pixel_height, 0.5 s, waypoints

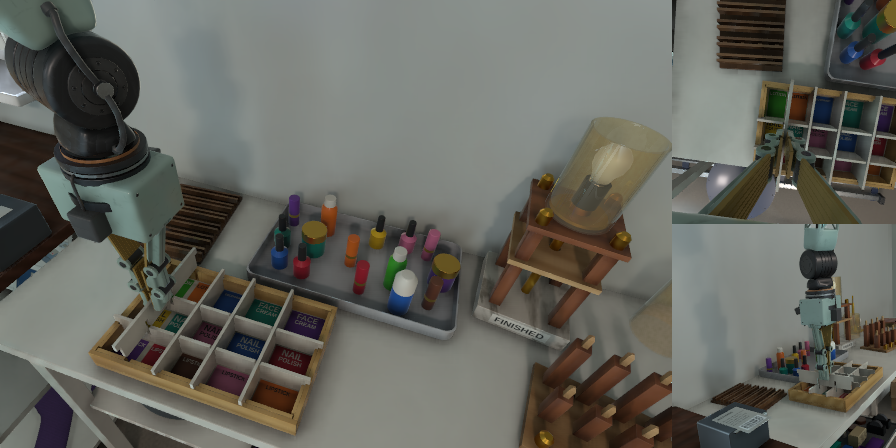R -237 495 366, 0 100 0, 96 0 -28, 4. Base. Camera 589, 6 67 74, 100 -9 0

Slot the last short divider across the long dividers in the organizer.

R160304062500500500496 B500500500
